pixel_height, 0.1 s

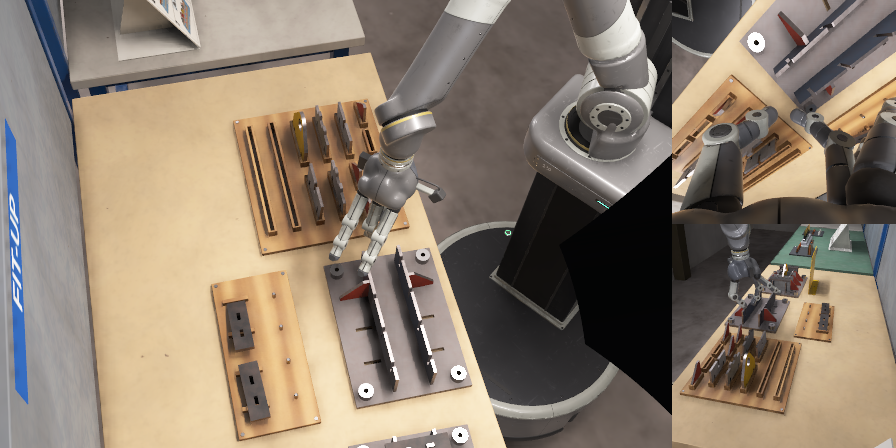R 123 1358 848, -8 99 -11, -50 -13 -85, 16, tips 0 -21 176, 30 124 157, 0 19 178, -30 123 159. Base. Camera 1477, 2 85 53, 100 -3 0

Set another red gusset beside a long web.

R384207121501527499501t500500499i500500501m500500500r500502498 B500500500
